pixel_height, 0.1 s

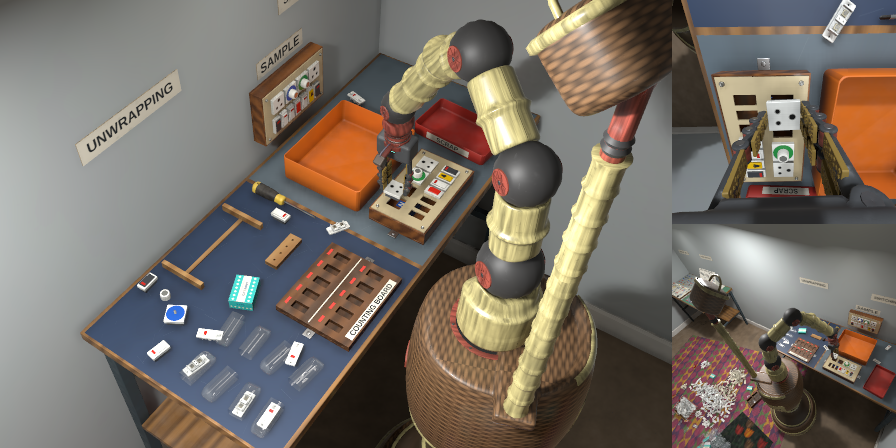R 154 1360 1342, 4 100 8, -85 -1 53, 47. Base. Camera 1474, 0 75 66, 100 0 0

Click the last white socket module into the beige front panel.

R396188090501504498491 B500500500
